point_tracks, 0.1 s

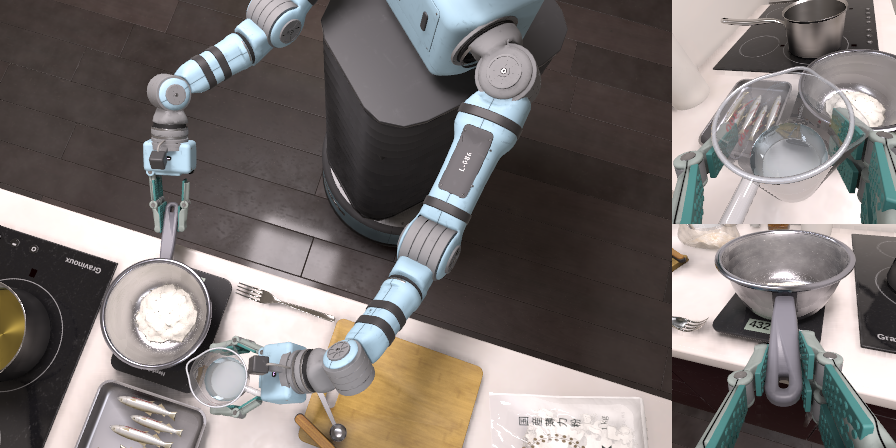R -302 -7 1144, -5 96 28, -100 -6 2, 25. L -181 247 991, -86 19 47, 1 -92 39, 82. Camera 1189, 0 -24 -97
0: (169.4, 154.9, 1.111)
1: (183.0, 220.2, 1.144)
2: (158.5, 218.7, 1.145)
10: (283.3, 372.4, 0.934)
11: (224.0, 346.3, 1.011)
12: (218.9, 411.4, 0.971)

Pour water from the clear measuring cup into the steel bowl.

0: (169.4, 154.9, 1.111)
1: (181.7, 220.1, 1.144)
2: (159.8, 218.7, 1.145)
10: (274.6, 364.9, 0.921)
11: (220.7, 341.7, 1.006)
12: (210.3, 399.5, 0.964)
